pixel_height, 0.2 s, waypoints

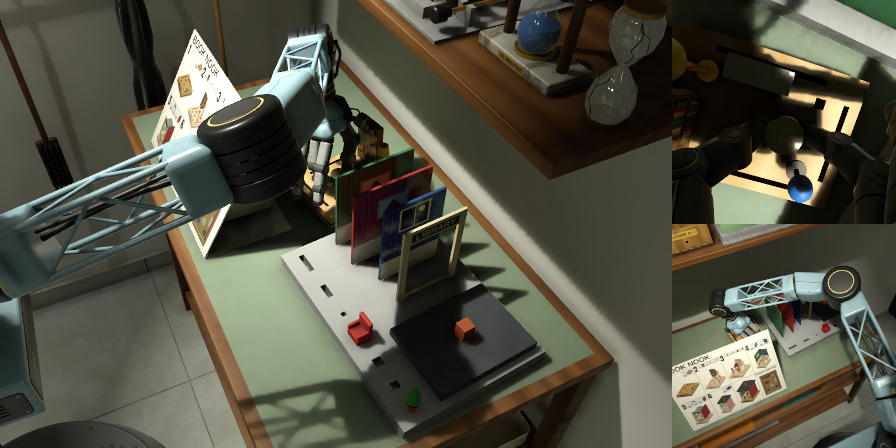R 6 908 1047, 19 96 -19, -64 -3 -77, 34, tips 0 -29 176, 30 99 175, 0 28 178, -30 99 175. Base. Camera 973, 0 71 70, 100 0 0

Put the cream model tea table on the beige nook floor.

R337170065500500500512t500493500i500507495m500507500r500508495 B500500500
